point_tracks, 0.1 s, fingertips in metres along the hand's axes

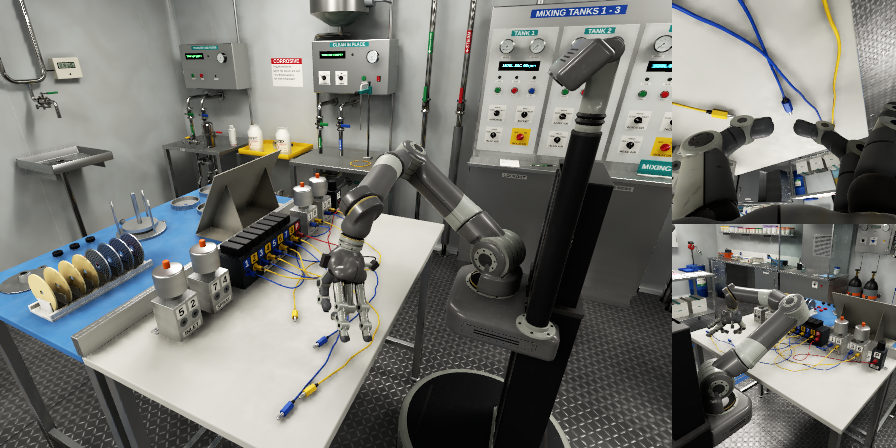R -15 223 929, -27 95 17, 46 28 -84, 24, tips 0 -25 158, 30 124 158, 0 22 160, -30 124 158. Base. Camera 668, -2 -91 -42
0: (342.3, 268.1, 0.909)
1: (325.2, 308.9, 0.948)
2: (333.1, 317.4, 0.911)
3 thumb: (0.000, -0.025, 0.158)
4 index: (0.030, 0.124, 0.158)
5 middle: (0.000, 0.022, 0.160)
6 ring: (-0.030, 0.124, 0.158)
base: (0.000, 0.000, 0.000)

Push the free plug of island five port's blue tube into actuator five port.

0: (340.6, 270.7, 0.912)
1: (324.1, 312.1, 0.948)
2: (334.4, 320.2, 0.915)
4 index: (0.030, 0.125, 0.157)
5 middle: (0.000, 0.022, 0.161)
6 ring: (-0.030, 0.125, 0.157)
